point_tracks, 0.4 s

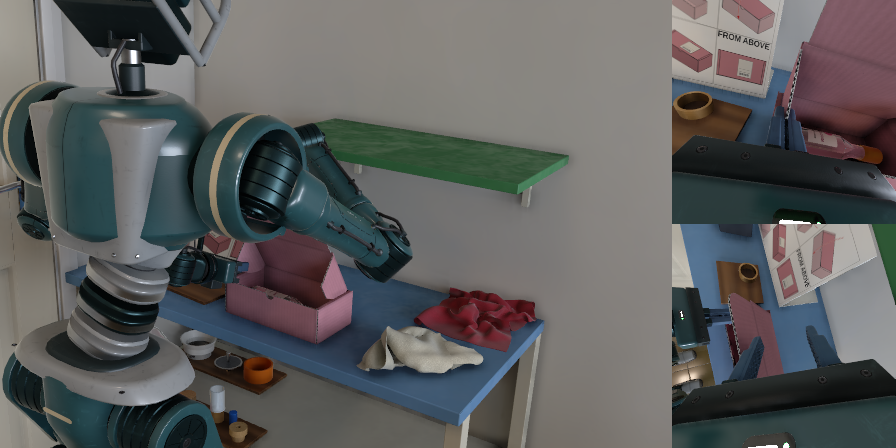R -108 -52 1611, -22 52 83, 54 -64 55, 60. L -213 95 1676, 50 3 87, 85 20 -49, 2. Base. Camera 726, 5 -95 -31
0: (295.2, 166.8, 1.512)
1: (274.5, 210.6, 1.589)
2: (295.7, 187.6, 1.633)
10: (205.9, 266.2, 1.572)
11: (244.4, 266.1, 1.670)
12: (236.7, 263.9, 1.681)
base: (0.000, 0.000, 0.000)

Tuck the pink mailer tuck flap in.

0: (290.4, 186.4, 1.515)
1: (266.0, 231.7, 1.580)
2: (287.7, 211.2, 1.631)
10: (206.4, 266.3, 1.573)
11: (244.2, 266.3, 1.672)
12: (237.2, 264.3, 1.682)
